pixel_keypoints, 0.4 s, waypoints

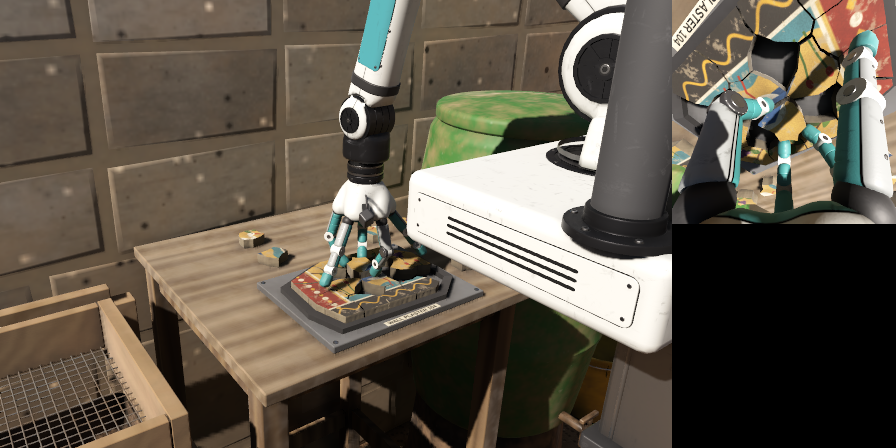R 47 65 1022, -1 93 37, -57 -31 76, 49, tips 0 -33 147, 101 -33 139, 19 26 147, -19 27 146, -105 -34 136. Base. Camera 488, 1 -93 -37

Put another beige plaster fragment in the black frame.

R528453499539562497513540501t500496500i506498496m502503500r498502500l497499498 B501500500
